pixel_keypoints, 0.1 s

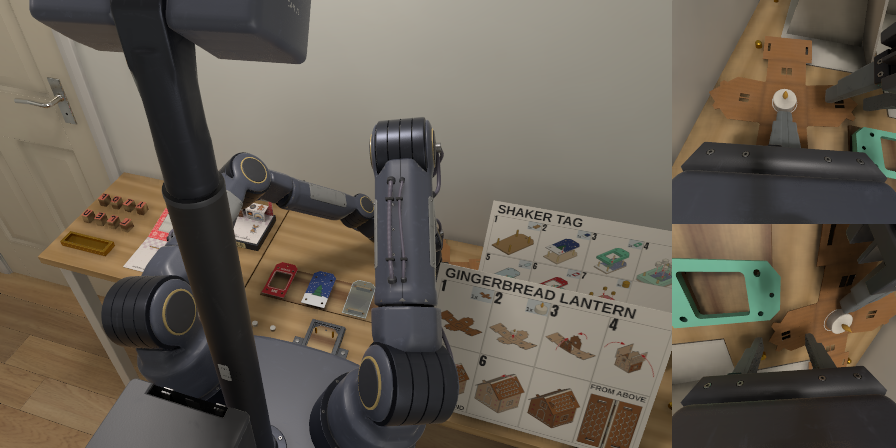R 235 162 1205, 27 58 77, 17 -82 55, 60. L 214 97 1289, 74 57 36, -17 67 -72, 0. Base. Camera 974, 0 -73 -68

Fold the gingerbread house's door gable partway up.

R590562503595623503597579503 L549517501 B500500500
